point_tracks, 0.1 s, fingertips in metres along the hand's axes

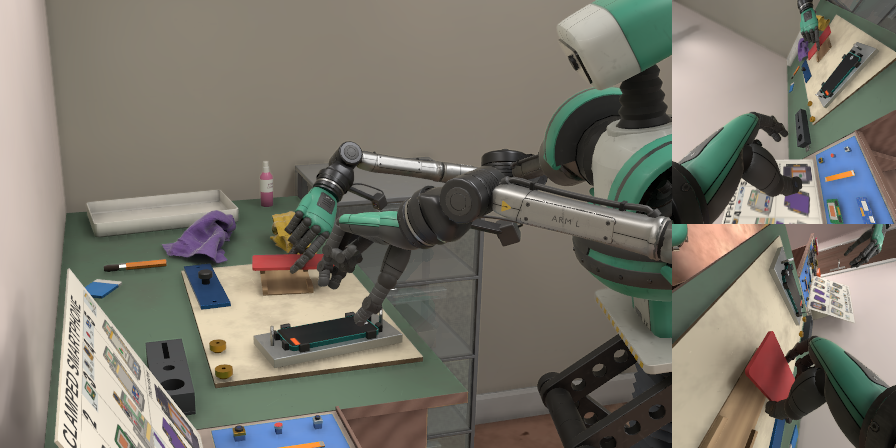R -77 66 1611, -60 78 18, 9 29 -95, 45, tips 15 6 125, 15 87 126, 6 45 63, -10 42 56, -22 42 51. L 13 86 1046, -50 84 23, 46 47 -75, 66, tips 15 -6 124, 24 -87 125, 7 -87 125, -10 -40 66, -22 -39 59. Base. Camera 599, 0 -96 -29
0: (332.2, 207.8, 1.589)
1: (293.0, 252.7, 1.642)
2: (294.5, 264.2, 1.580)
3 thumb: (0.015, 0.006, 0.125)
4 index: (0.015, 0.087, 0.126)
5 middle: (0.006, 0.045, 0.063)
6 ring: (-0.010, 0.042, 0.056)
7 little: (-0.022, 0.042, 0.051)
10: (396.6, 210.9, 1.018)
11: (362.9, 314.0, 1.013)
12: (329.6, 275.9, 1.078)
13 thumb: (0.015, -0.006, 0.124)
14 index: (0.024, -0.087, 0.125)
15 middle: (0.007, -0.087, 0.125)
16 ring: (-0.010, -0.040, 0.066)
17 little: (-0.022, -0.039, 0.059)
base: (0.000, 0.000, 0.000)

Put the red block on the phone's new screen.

0: (339.3, 214.4, 1.550)
1: (298.2, 262.3, 1.590)
2: (301.1, 271.3, 1.543)
3 thumb: (0.015, 0.017, 0.125)
4 index: (0.016, 0.076, 0.126)
7 little: (-0.021, 0.041, 0.052)
10: (396.7, 210.8, 1.018)
11: (363.0, 314.1, 1.013)
12: (329.6, 275.8, 1.078)
14 index: (0.023, -0.087, 0.125)
15 middle: (0.006, -0.087, 0.126)
17 little: (-0.021, -0.039, 0.059)
